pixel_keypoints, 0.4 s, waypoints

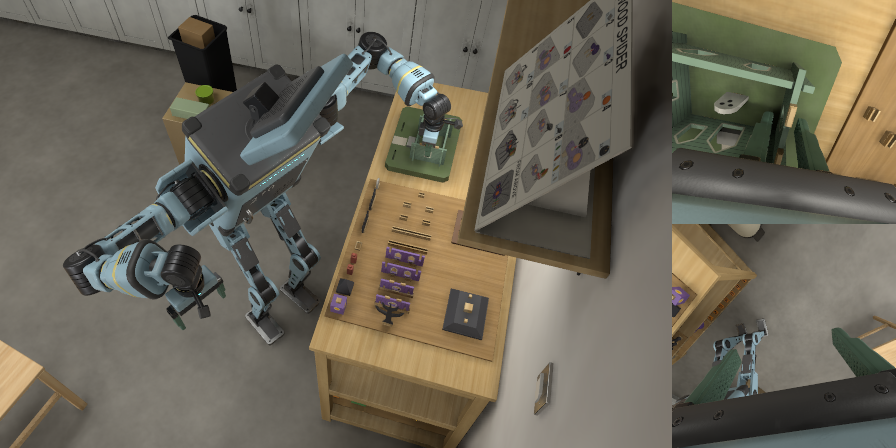R -326 206 1370, 1 56 83, -72 58 -38, 110. L 335 -269 2035, 1 56 83, -28 79 -54, 28. Base. Camera 1634, -1 -56 -83

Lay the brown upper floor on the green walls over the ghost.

R355590500 L598339473593383474595367475 B500500500
